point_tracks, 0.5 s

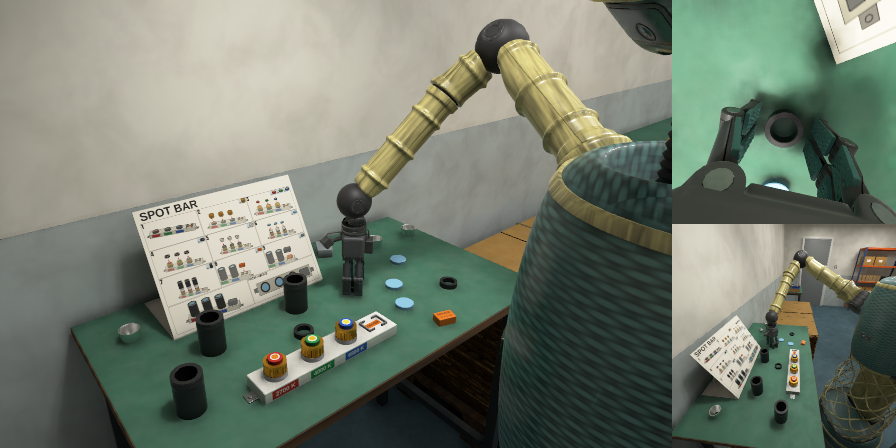R 46 153 1311, 1 91 42, 10 -42 90, 66. Base. Camera 1496, 0 -91 -41
0: (352.9, 240.2, 1.261)
1: (351.4, 289.6, 1.272)
2: (353.6, 272.6, 1.350)
base: (0.000, 0.000, 0.000)

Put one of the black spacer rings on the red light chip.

0: (352.6, 240.0, 1.261)
1: (351.5, 286.5, 1.285)
2: (353.0, 275.1, 1.337)
